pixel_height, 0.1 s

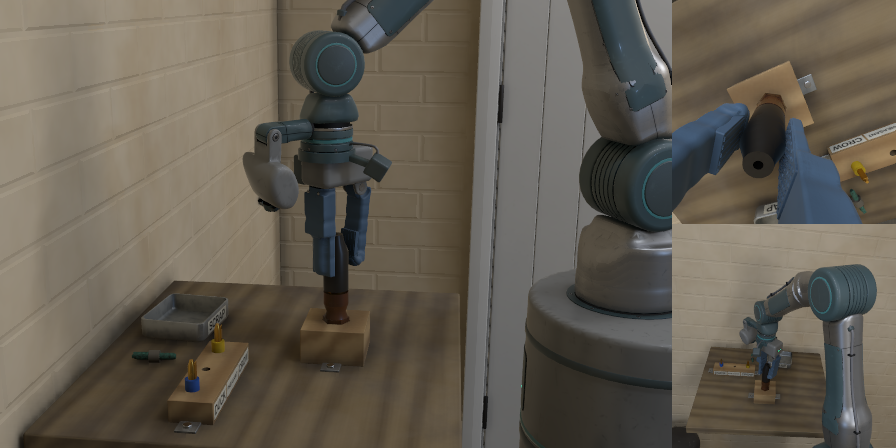R -10 326 1048, 1 100 -1, -73 0 -68, 30. Camera 449, 0 25 97, 100 0 0

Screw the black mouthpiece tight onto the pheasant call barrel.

R324263122501564500471
